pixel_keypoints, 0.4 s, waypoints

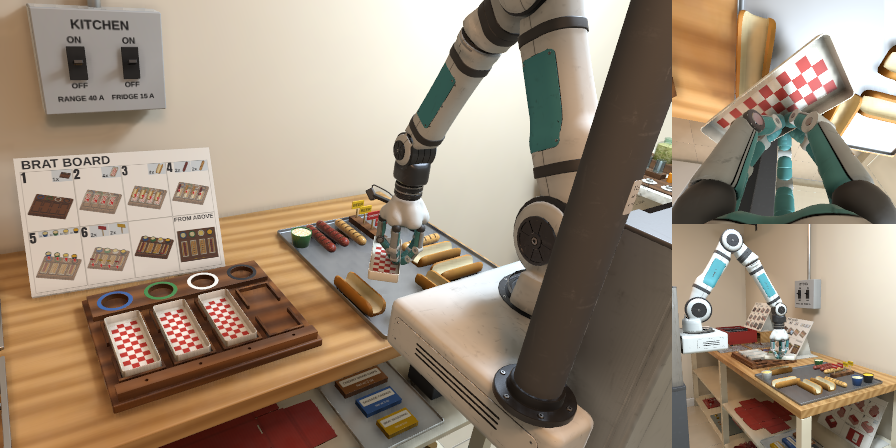R 140 72 1154, -8 89 44, 99 14 -9, 9, tips 0 -9 145, 11 -3 147, 8 12 146, -7 12 146, -11 -3 147. Base. Camera 688, 9 -89 -44

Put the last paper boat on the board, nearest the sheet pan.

R504490468494564466503564473t500503499i496504497m498496498r502495498l504504497 B500500500
